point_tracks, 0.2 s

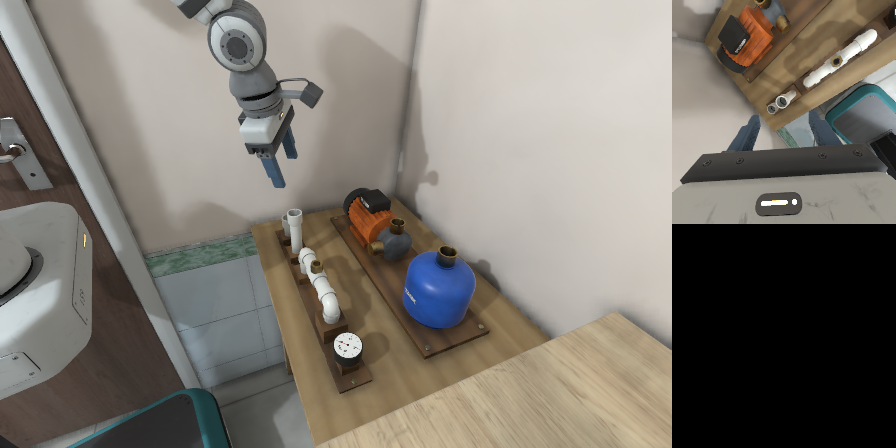R -95 -108 573, 14 62 77, -20 78 -59, 70. Base. Camera 514, 1 -82 -57
0: (263.4, 107.3, 0.480)
1: (291.0, 150.0, 0.600)
2: (276.7, 182.5, 0.547)
base: (0.000, 0.000, 0.000)

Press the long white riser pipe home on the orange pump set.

0: (261.1, 122.2, 0.516)
1: (282.1, 163.5, 0.634)
2: (283.8, 191.5, 0.573)
